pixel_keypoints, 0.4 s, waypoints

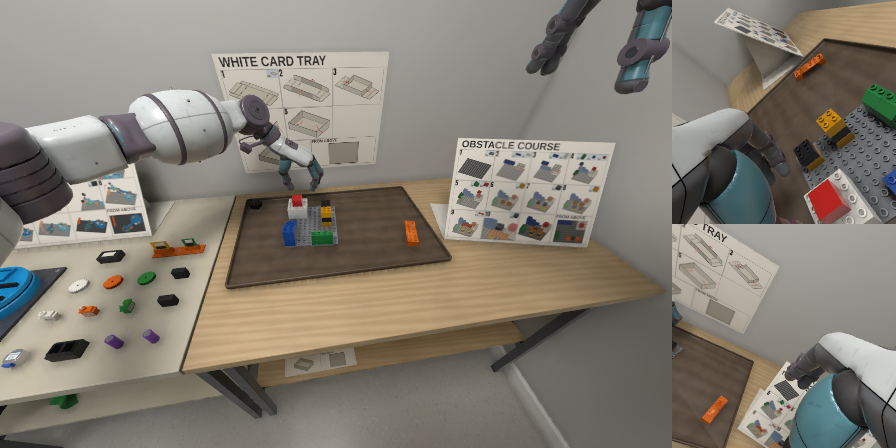R 310 -200 284, 0 75 66, 3 -66 75, 119, tips 21 -14 152, 30 130 154, 6 130 155. L -116 -132 758, 0 66 75, -100 3 -2, 52, tips 21 -22 153, 30 -94 155, 5 -95 155. Base. Head 2 41. Camera 504, 0 -75 -66

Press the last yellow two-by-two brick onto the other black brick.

R835090500t500500500 L454407574450448570468447571t500500500i500500500m500500500 B500500500
